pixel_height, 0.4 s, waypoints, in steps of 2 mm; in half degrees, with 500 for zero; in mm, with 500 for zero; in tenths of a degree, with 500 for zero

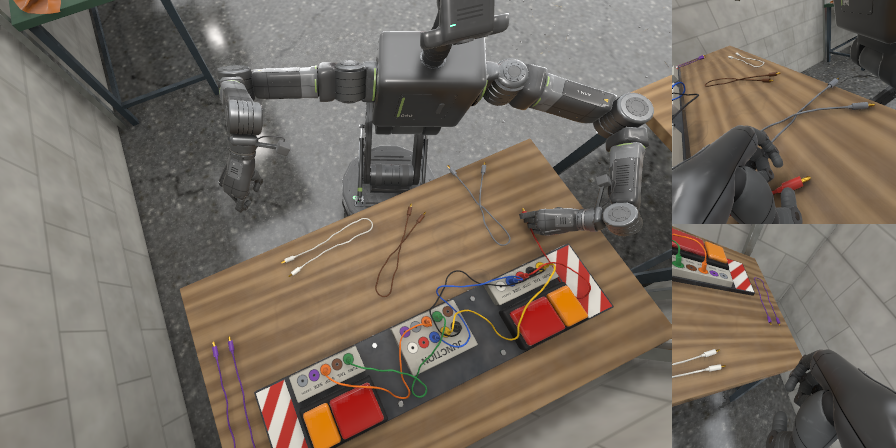R -248 739 320, 0 100 0, -42 0 -91, 15, tips 17 26 107, 17 68 108, 6 43 74, -10 40 66, -22 39 59. L 582 928 329, -5 92 39, 99 0 11, 15, tips 17 -25 107, 17 -68 108, 6 -43 75, -10 -41 66, -21 -39 59. Base. Camera 1781, -3 95 31, 100 4 0

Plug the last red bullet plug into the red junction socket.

R252196521500500500501t500499500i500500500m500500500r500500500l500500499 L523217407500501500499t500501500i500500500m500500500r500500500l500500500 B500500500
